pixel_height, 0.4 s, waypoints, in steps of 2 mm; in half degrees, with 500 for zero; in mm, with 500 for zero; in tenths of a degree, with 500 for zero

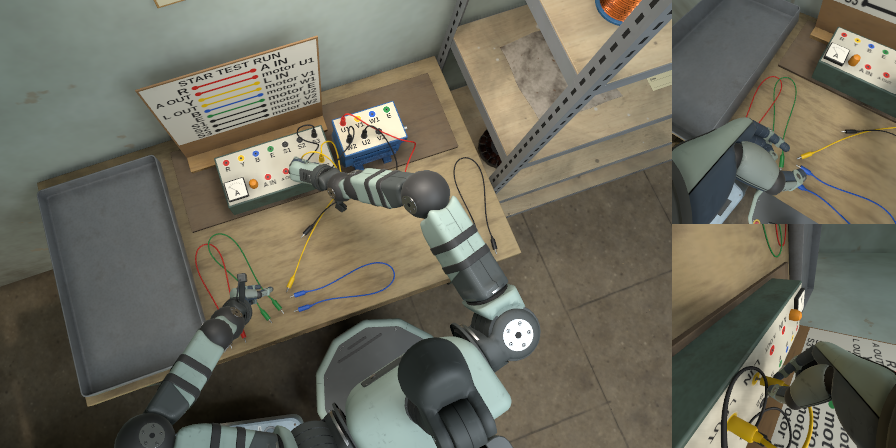R -93 1323 489, -4 71 70, -100 0 -6, 1, tips 12 30 104, 14 49 106, 6 38 53, -8 36 47. L -178 1258 150, 67 65 35, 73 -65 -20, 18, tips 12 -18 104, 13 -61 105, 6 -36 62, -8 -34 55. Base. Camera 2268, 0 97 24, 100 0 0

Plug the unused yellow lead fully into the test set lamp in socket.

R302162471500500500499t503520492i503478490m500500501r500500500 L262287505t500500500i500500500m500500500r500500500 B500500500
